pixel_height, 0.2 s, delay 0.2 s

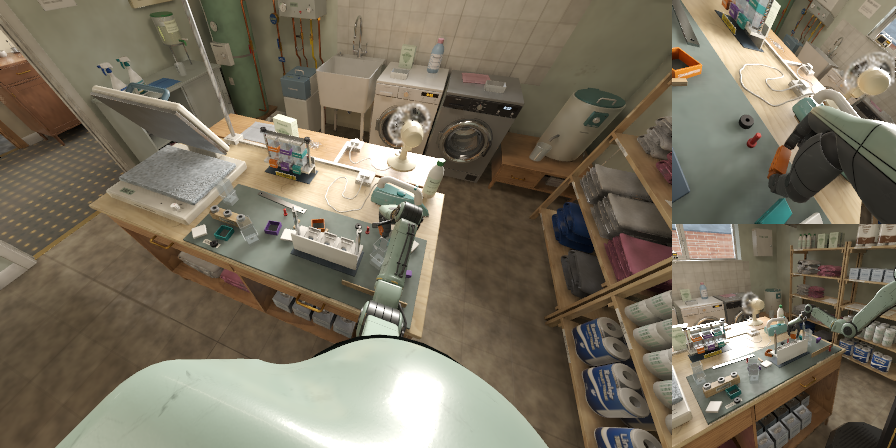R 198 783 608, 0 100 0, -7 0 100, 22, tips 20 27 148, 20 84 150, 8 53 77, -14 50 69. Base. Camera 842, 0 78 63, 100 0 0

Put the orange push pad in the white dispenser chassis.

R377226090500475499486t503531491i505469490m500501499r500502498 B500500500
